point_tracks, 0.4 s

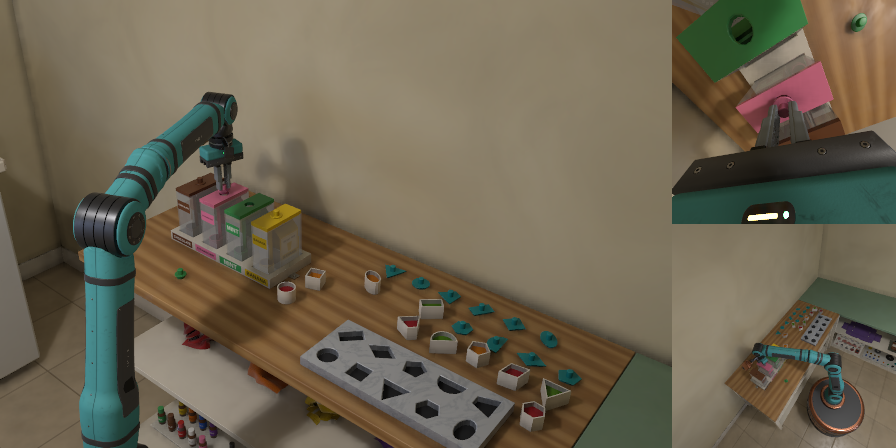R -316 -111 1997, -2 87 50, -81 28 -52, 14. Base. Camera 1103, 2 -87 -50
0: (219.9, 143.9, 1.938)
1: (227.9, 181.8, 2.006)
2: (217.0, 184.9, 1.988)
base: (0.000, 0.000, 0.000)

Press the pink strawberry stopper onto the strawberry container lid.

0: (220.4, 151.3, 1.948)
1: (227.4, 189.1, 2.015)
2: (218.4, 191.7, 2.000)
